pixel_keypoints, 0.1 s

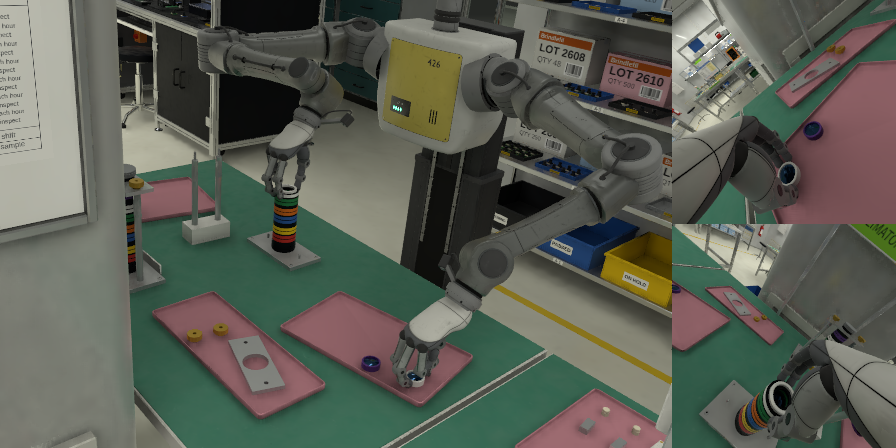R -109 -80 1532, -9 90 43, -67 26 -70, 49, tips 13 17 134, 26 82 135, 7 83 135, -11 46 60. L 139 260 1195, -10 90 43, 81 -18 56, 32, tips 15 -26 134, 26 -75 135, 7 -75 135, -11 -43 71. Base. Camera 755, 9 -90 -43

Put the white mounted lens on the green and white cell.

R454370500463439502439451499t500499500i500500500m500500500r500500501 L589635500588714498569727501t501498500i500505500m500505500r500500500 B500500500
